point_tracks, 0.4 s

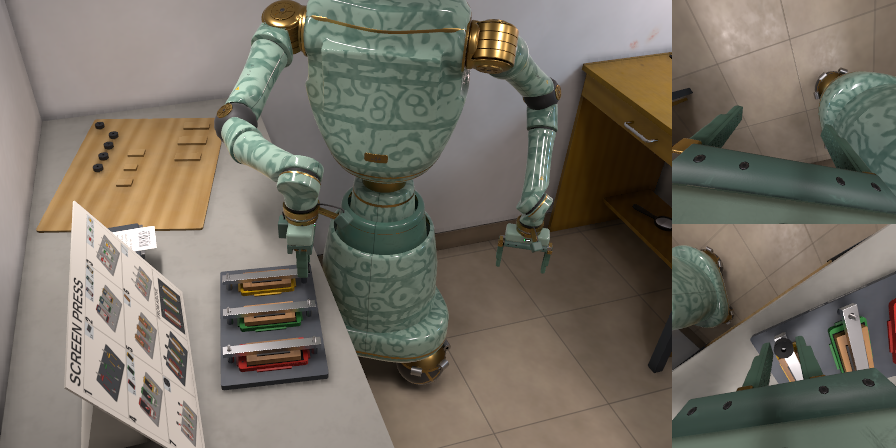R -65 82 1333, 0 79 61, -6 61 -79, 33. L 512 113 1836, 0 79 61, -97 -14 19, 110. Base. Camera 1744, 0 -79 -61
0: (300.9, 216.0, 1.259)
1: (304.0, 255.0, 1.353)
2: (301.4, 272.4, 1.312)
10: (527.3, 229.7, 1.763)
11: (495.8, 260.2, 1.848)
12: (543.8, 267.4, 1.823)
base: (0.000, 0.000, 0.000)

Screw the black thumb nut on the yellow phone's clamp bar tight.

0: (301.1, 215.6, 1.260)
1: (293.4, 257.7, 1.347)
2: (312.6, 269.1, 1.319)
10: (527.3, 229.7, 1.763)
11: (495.8, 260.2, 1.848)
12: (543.9, 267.5, 1.824)
